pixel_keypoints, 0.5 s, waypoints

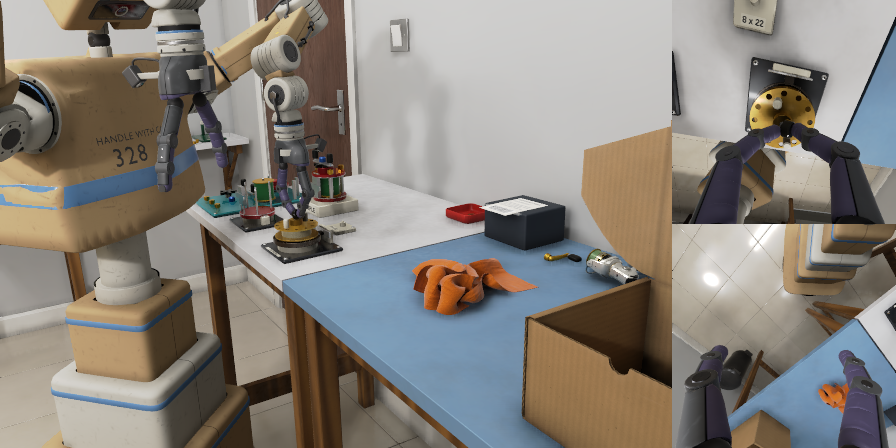R -189 -75 815, 5 96 29, 31 -29 91, 126, tips 0 -74 146, 0 74 147. L -84 -30 1246, 5 96 28, 66 18 -73, 11, tips 0 16 146, 0 -11 144. Base. Camera 1236, -5 -96 -29

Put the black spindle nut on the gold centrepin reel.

R349280500330434500386400500 L453393501455481504460477499t500493498i500503499 B500500500
